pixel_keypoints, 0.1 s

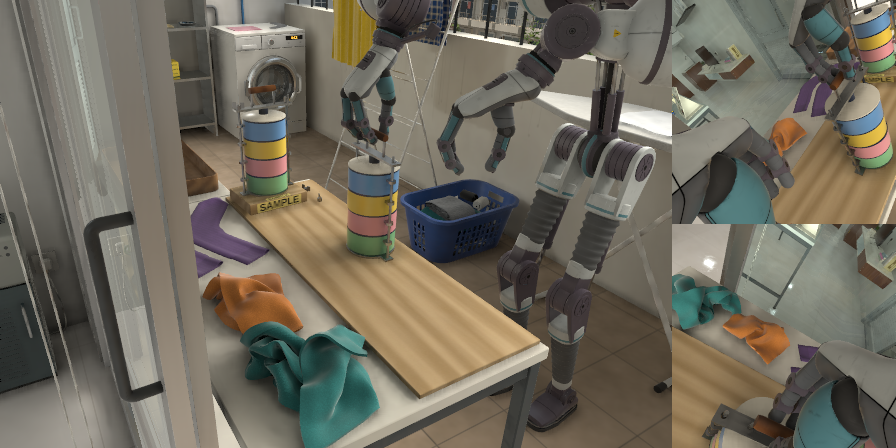R 80 -192 1128, 19 82 54, -89 38 -26, 14, tips 21 38 154, 35 71 156, 9 74 155. L 247 -111 969, -1 89 45, 100 1 1, 40, tips 22 -28 153, 34 -88 155, 9 -88 154. Base. Camera 621, 1 -89 -45

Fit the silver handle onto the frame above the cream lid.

R528262491547341493528352490t500494499i500510500m500507499 L645306500655407500619406500t500500500i500500499m500500500 B500500500
